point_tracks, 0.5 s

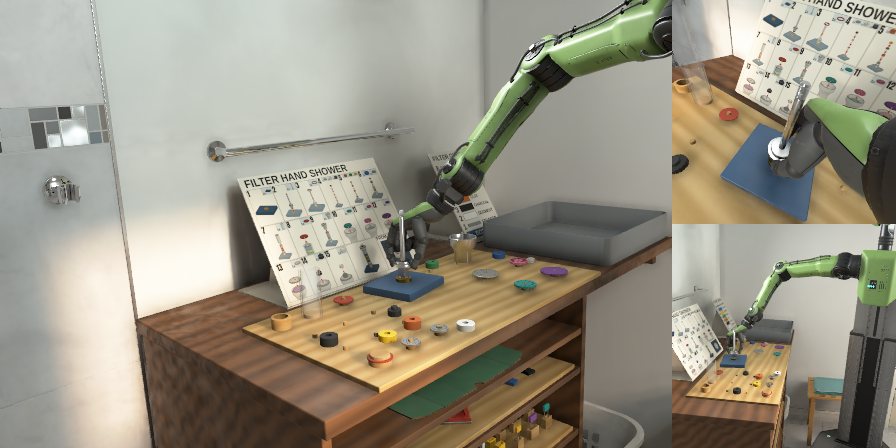R 146 82 1291, -14 99 -9, -82 -7 57, 21, tips 15 21 124, 15 72 125, 7 44 72, -10 40 64. Base. Camera 427, -6 -98 -21
0: (409.9, 206.2, 1.301)
1: (411.1, 261.8, 1.279)
2: (394.2, 259.8, 1.302)
3: (0.015, 0.021, 0.124)
4: (0.015, 0.072, 0.125)
5: (0.007, 0.044, 0.072)
6: (-0.010, 0.040, 0.064)
base: (0.000, 0.000, 0.000)

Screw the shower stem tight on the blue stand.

0: (418.6, 208.3, 1.300)
1: (407.1, 262.1, 1.280)
2: (398.4, 259.9, 1.301)
3: (0.017, 0.049, 0.116)
4: (0.019, 0.045, 0.116)
5: (0.007, 0.044, 0.067)
6: (-0.010, 0.041, 0.060)
